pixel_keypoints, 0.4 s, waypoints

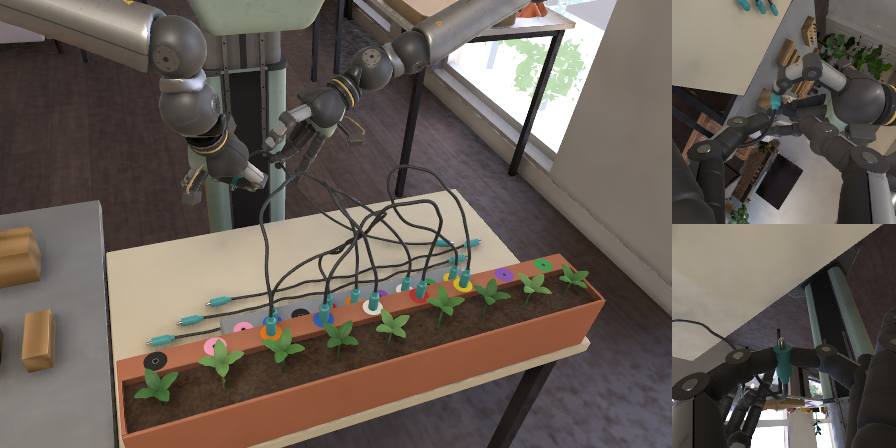R -172 -70 917, 9 37 93, -95 -25 19, 6, tips 0 -14 128, 23 88 141, 0 11 130, -23 77 145. L -107 -128 916, -73 65 -19, -6 -35 -94, 27, tips 0 23 145, 23 -103 128, 0 -21 147, -23 -102 130. Base. Camera 711, 7 -76 -64

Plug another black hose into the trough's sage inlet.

R380387500405441500394437499t500516489i500501499m500474480r500500500 L474340506420394512426412506t500500500i500500500m500500500r500498498 B500500500
